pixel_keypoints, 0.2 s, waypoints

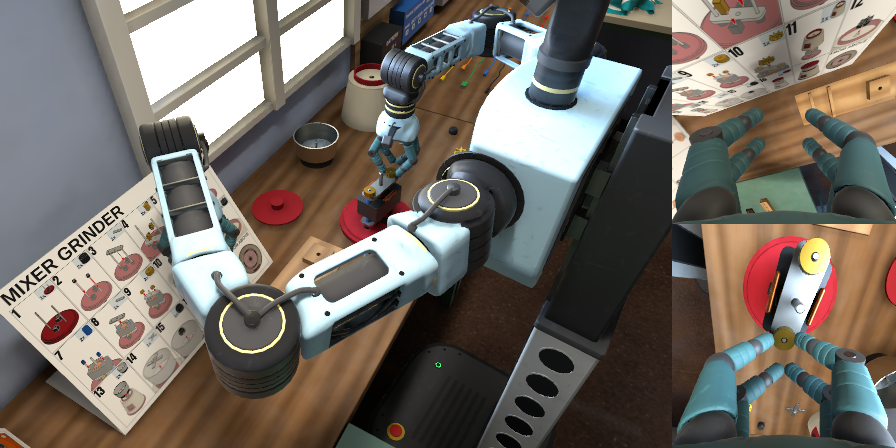R 125 -129 1094, 0 71 71, -94 -25 24, 18, tips 18 -17 130, 19 18 131, -19 8 128, -19 -8 128. L -215 53 820, 1 71 70, 76 -46 46, 43, tips 19 30 131, 19 -30 131, -19 -29 131, -19 30 131. Base. Camera 815, 0 -71 -70

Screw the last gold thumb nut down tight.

R566342494565418492558409497t500508498i500487496m500497499r500503499 L352465500386532501350562498t500500500i500500500m500501500r500500500 B500500500
